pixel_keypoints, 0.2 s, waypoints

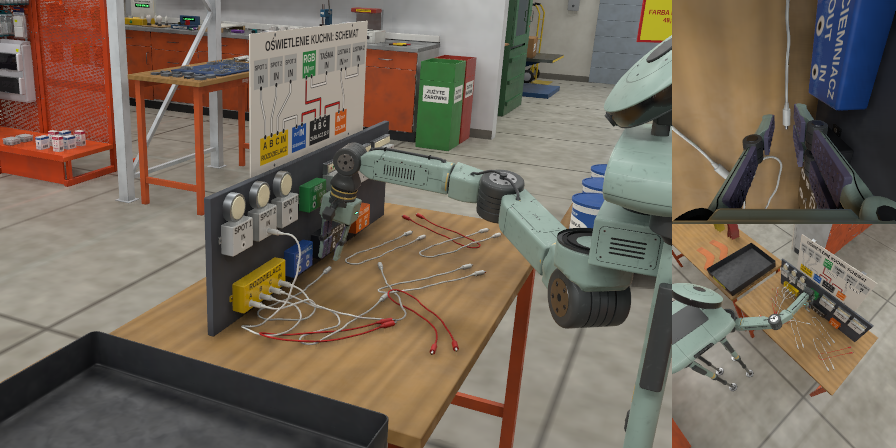R -11 67 1849, -19 89 40, -89 -33 31, 22. Base. Camera 729, 3 -95 -32

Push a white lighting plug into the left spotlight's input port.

R501488504498555505485547503 B500500500
